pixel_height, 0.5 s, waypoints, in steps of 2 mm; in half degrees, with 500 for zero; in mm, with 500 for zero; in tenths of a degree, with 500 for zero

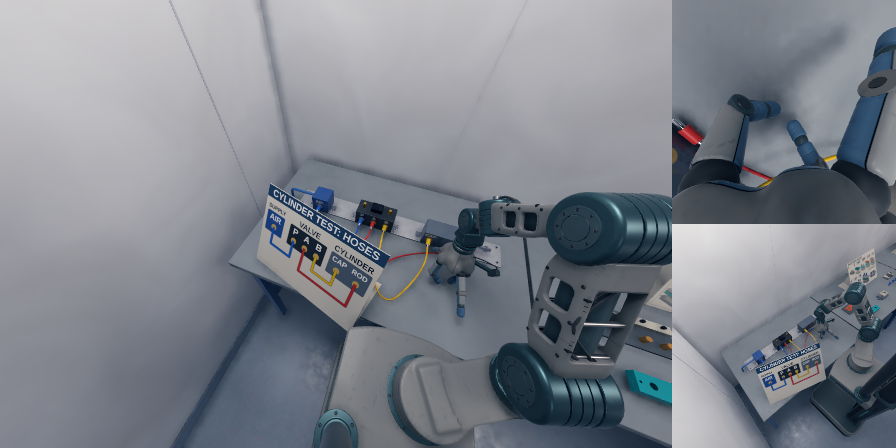R 367 718 301, 0 98 -20, -100 0 3, 19, tips 0 -19 157, 124 0 138, 0 19 157, -124 0 138. Base. Camera 1544, 0 80 60, 100 0 0

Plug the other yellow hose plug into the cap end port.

R448288411500487500501t500500500i501500499m500500500r500500500 B500500500
